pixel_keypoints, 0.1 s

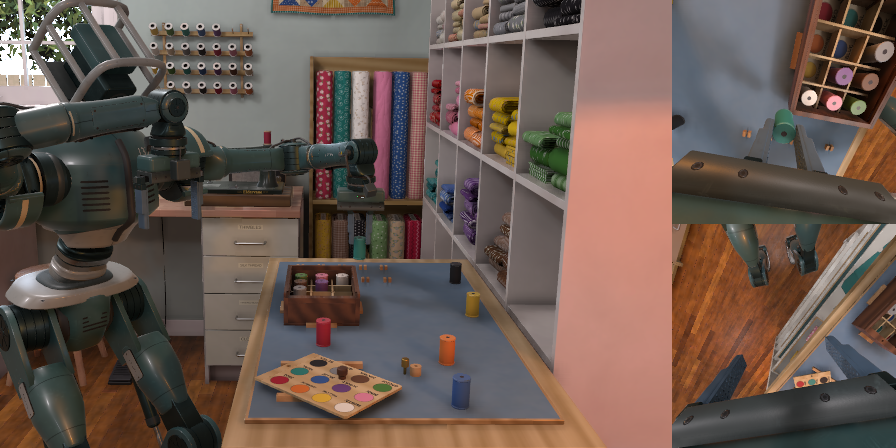R -313 -13 1373, -1 98 22, 66 -16 74, 110. L 57 35 1731, -1 98 22, -100 -2 1, 28. Base. Camera 560, 1 -98 -22

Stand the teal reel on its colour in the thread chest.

R333395500 L515451472510526472519526473 B500500500
